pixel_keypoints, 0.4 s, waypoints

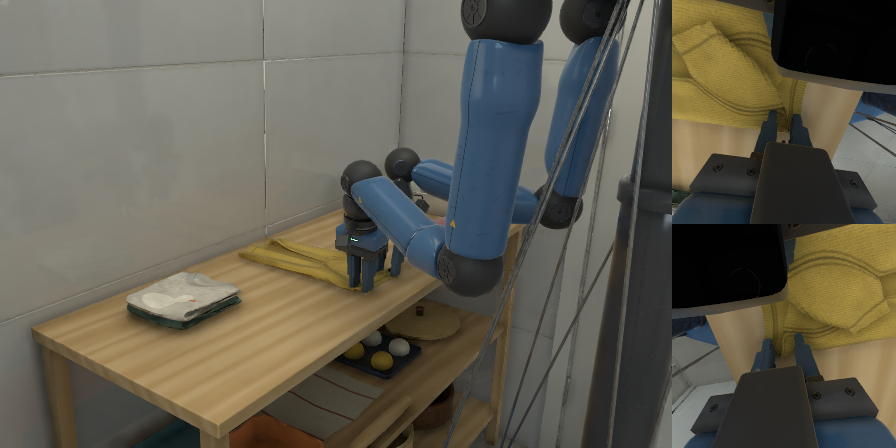R 111 94 1367, -12 97 23, -81 -23 54, 30. L 52 119 1287, 1 90 43, 82 24 -53, 21. Base. Camera 526, 2 -95 -31

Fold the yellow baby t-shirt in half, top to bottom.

R558484501559569501541561499 L523508501535593498514583502 B500500500
